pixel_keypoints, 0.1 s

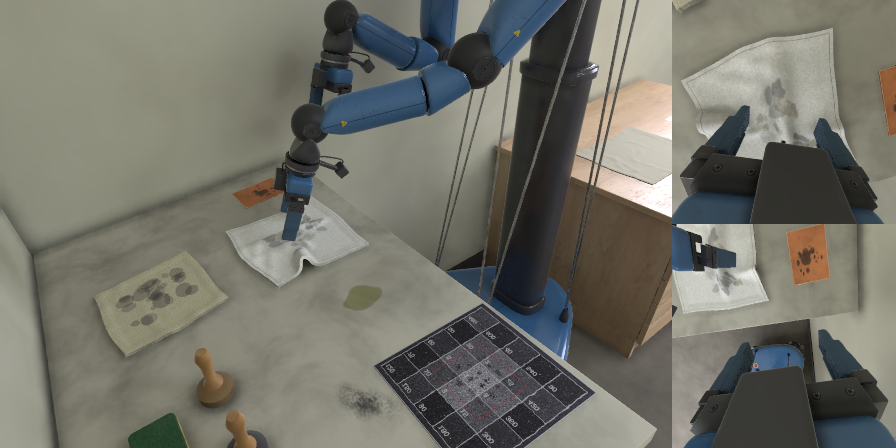R -24 -248 1096, -16 89 42, -57 -43 70, 94. L -102 -7 987, -24 81 53, -12 -57 82, 94. Camera 1478, -10 -81 -58

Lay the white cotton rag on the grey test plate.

L464433509452482508454528509
